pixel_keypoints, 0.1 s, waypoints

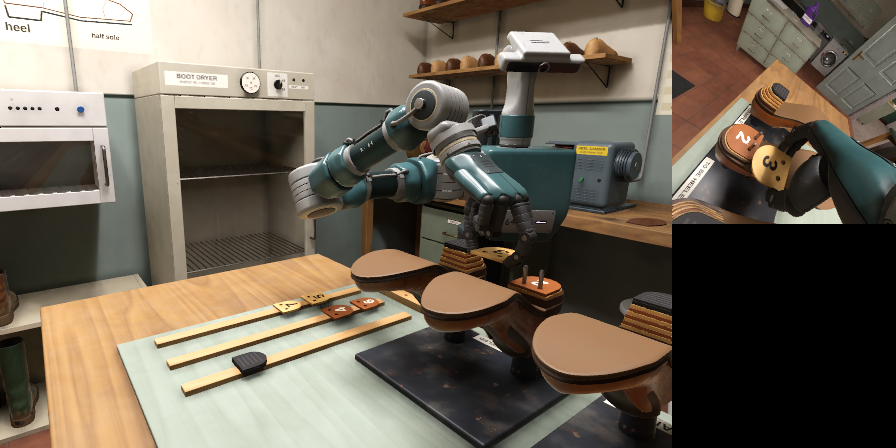R 219 37 602, 0 97 22, 56 19 -81, 50, tips 15 14 124, 23 79 125, 7 79 125, -10 43 56, -22 42 51. Base. Camera 1208, 1 -97 -23

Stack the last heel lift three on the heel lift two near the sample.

R695417498669539488705553509t501509499i500496500m499496499r500500500l500500500 B500500500
